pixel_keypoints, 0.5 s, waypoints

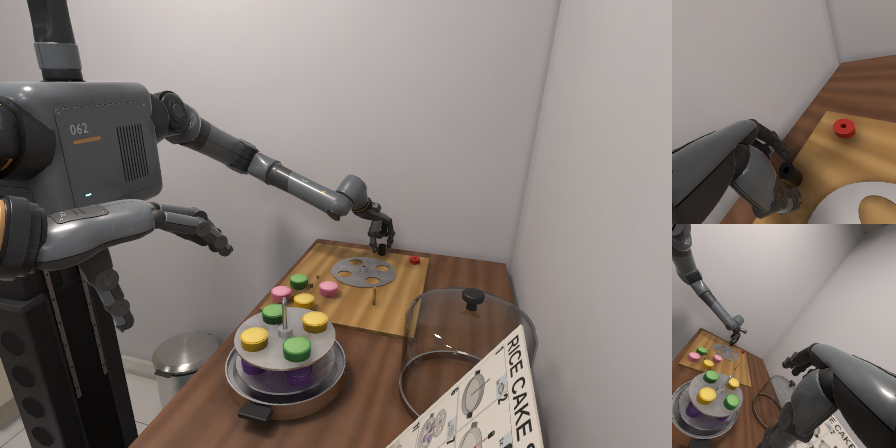R -186 58 440, 34 68 65, 61 -68 41, 96, tips 17 -13 122, 29 106 123, 6 107 125, -18 107 121. L 141 66 1253, 7 96 28, -70 24 -67, 25, tips 17 -17 123, 26 -74 125, 6 -44 75, -13 -40 67. Base. Camera 544, 1 -94 -35

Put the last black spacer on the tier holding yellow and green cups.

R249459497 L542476501540533503547528498t500493500i500504500m500500500r500500499 B500500500
